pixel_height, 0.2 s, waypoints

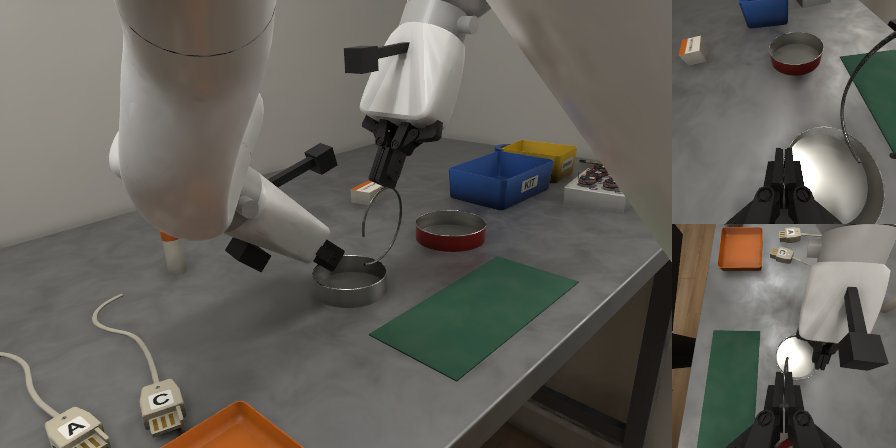R 50 157 573, -36 87 -34, -70 0 72, 2. L -31 274 596, 57 66 48, 60 7 -80, 2. Camera 311, -2 37 93, 100 5 0

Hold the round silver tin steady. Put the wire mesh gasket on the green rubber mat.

R420168149501500500499 L322251038500500500498
